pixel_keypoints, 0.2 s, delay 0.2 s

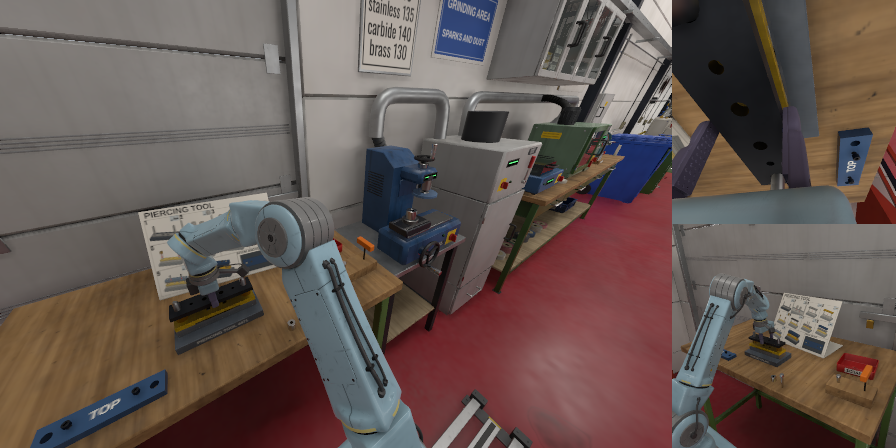R -338 216 622, -1 88 48, 55 41 -73, 63. Base. Camera 585, 0 -88 -48

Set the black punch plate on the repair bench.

R366564500376603489380625511
